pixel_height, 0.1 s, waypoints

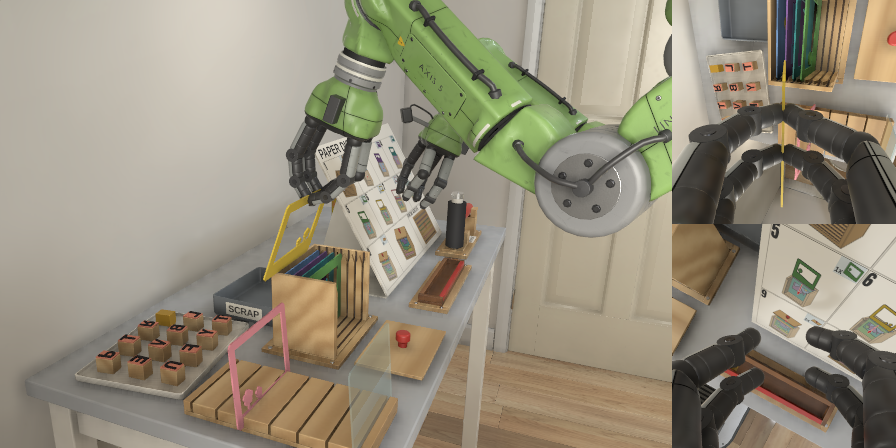R 144 246 1008, -42 91 -5, -11 0 99, 34, tips 18 -25 147, 18 25 147, -18 25 147, -18 -25 147. L -24 173 719, -32 94 14, 86 35 -37, 0, tips 19 4 146, 18 -6 146, -18 -6 145, -18 5 145. Base. Camera 427, 0 29 96, 100 -1 0

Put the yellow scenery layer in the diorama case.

R412193180499500499501t500500500i500500500m500500500r500500500 L334176258494502469500t500466475i500545462m500543463r500457463 B500500500
